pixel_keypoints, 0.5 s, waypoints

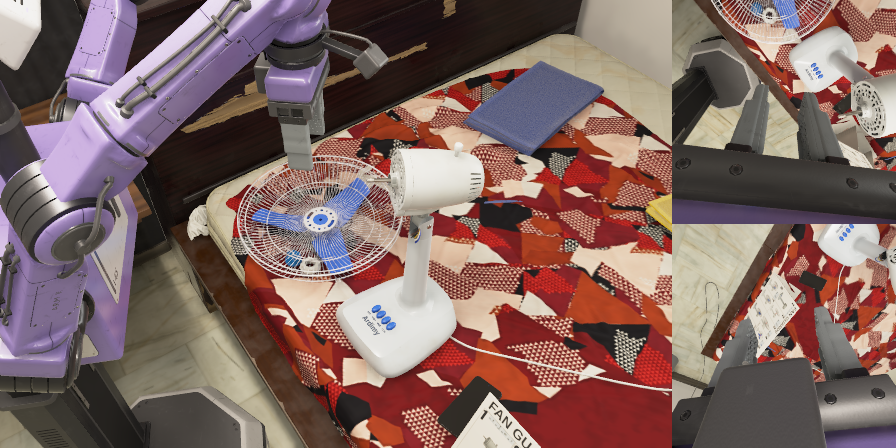R -36 -100 796, 6 68 73, 20 -73 66, 56. L -58 -289 1256, 7 67 74, 97 13 -21, 30. Base. Camera 1361, -6 -68 -73

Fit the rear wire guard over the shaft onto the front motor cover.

R460251500498389515444365485 L448274587471346580453335589 B500500500
